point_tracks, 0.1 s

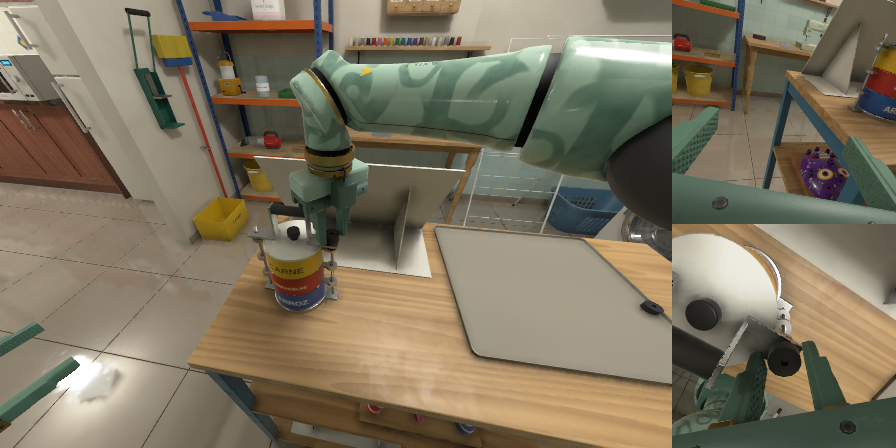R -8 15 396, 1 78 62, 82 -36 44, 33. L -451 195 350, 44 -50 75, 90 29 -34, 110. Base. Head 18 38. Camera 445, 0 -78 -62
0: (329.1, 167.7, 0.321)
1: (317.9, 237.1, 0.384)
2: (342.7, 225.9, 0.407)
10: (-99.5, 442.7, 0.260)
11: (66.4, 369.1, 0.328)
12: (27.5, 329.3, 0.371)
base: (0.000, 0.000, 0.000)
head: (0.306, 0.668)

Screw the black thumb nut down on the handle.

0: (329.0, 167.1, 0.321)
1: (323.0, 240.0, 0.377)
2: (337.5, 222.9, 0.413)
10: (-99.6, 442.8, 0.260)
11: (66.4, 369.2, 0.328)
12: (27.5, 329.4, 0.371)
